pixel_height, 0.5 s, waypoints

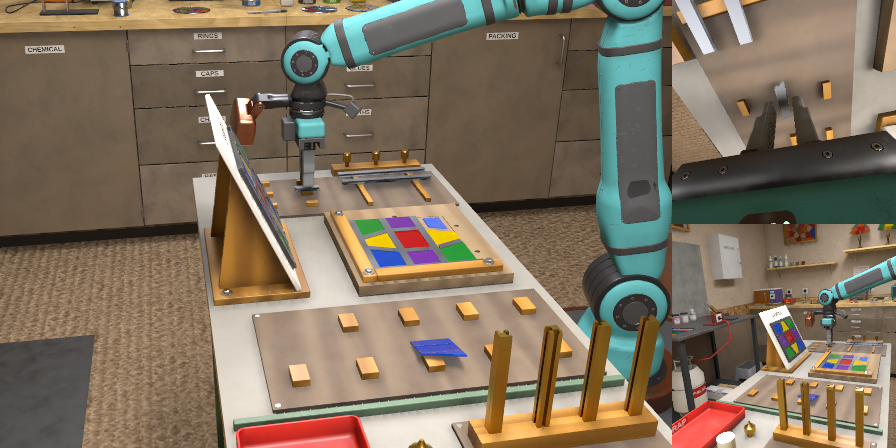R -47 548 1429, 0 100 0, 20 0 -98, 21. Camera 571, 1 41 91, 100 -1 0

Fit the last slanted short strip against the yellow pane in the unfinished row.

R306181013501500500491
